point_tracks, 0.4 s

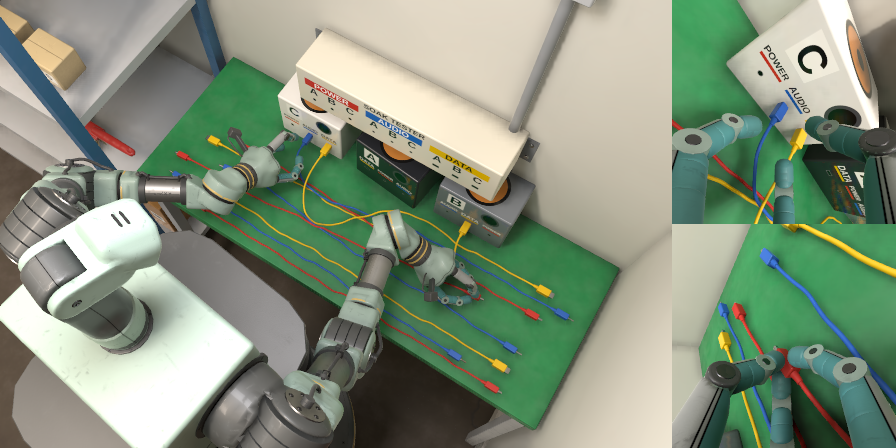R 288 147 1394, 75 55 36, -47 6 88, 9, tips 0 -8 147, 13 5 147, -14 5 147. L -103 -169 1463, 55 -45 70, 28 -70 -66, 44, tips 0 30 146, 26 -15 146, -25 -15 146. Base. Camera 1372, -3 -38 -93
0: (430.6, 261.7, 1.351)
1: (473.9, 291.6, 1.382)
2: (465.1, 291.3, 1.407)
3: (0.000, -0.008, 0.147)
4: (0.013, 0.005, 0.147)
5: (-0.014, 0.005, 0.147)
10: (255.2, 168.6, 1.379)
11: (292.7, 136.7, 1.442)
12: (286.2, 158.6, 1.484)
13: (0.000, 0.030, 0.146)
14: (0.026, -0.015, 0.146)
15: (-0.025, -0.015, 0.146)
base: (0.000, 0.000, 0.000)

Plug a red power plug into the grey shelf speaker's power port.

0: (431.0, 262.8, 1.352)
1: (472.8, 293.0, 1.386)
2: (466.7, 292.8, 1.404)
3: (0.000, 0.002, 0.142)
4: (0.000, 0.000, 0.141)
5: (0.000, 0.000, 0.141)
10: (254.6, 169.3, 1.377)
11: (292.1, 137.3, 1.440)
12: (285.6, 159.3, 1.482)
14: (0.027, -0.016, 0.146)
15: (-0.026, -0.015, 0.146)
